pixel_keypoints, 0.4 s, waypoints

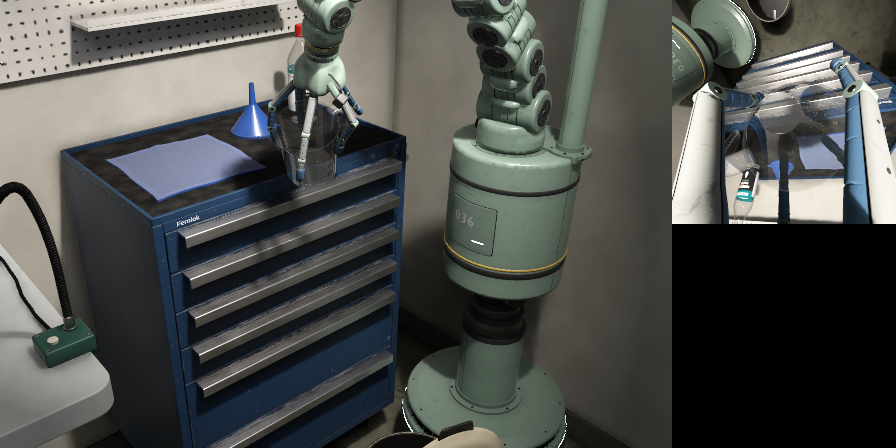R -44 -165 1322, -10 65 75, -87 -43 26, 106, tips 0 -55 191, 103 -33 189, 40 55 191, -32 44 191, -117 -38 183. Camera 1561, 0 -88 -47

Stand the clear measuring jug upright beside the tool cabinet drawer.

R437253548448356522418317545t500527495i500500500m473475497r528487496l498499498
